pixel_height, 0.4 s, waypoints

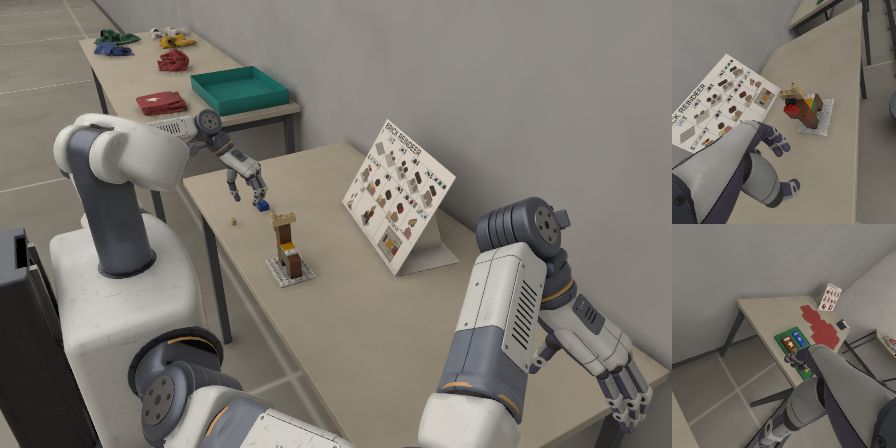R 292 525 455, 0 100 0, 80 0 -60, 96, tips 15 -12 123, 21 106 124, 4 106 125, -13 107 122, -28 104 102. L -259 706 1279, 2 100 -1, -94 2 34, 42, tips 15 -18 124, 24 -75 125, 6 -75 125, -10 -40 66, -21 -39 59. Base. Camera 853, -1 53 85, 100 2 0

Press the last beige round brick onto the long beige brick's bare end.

R579385329 L231211045501500502501t500501500i500500500m500500500r500500499l500500500 B500500500
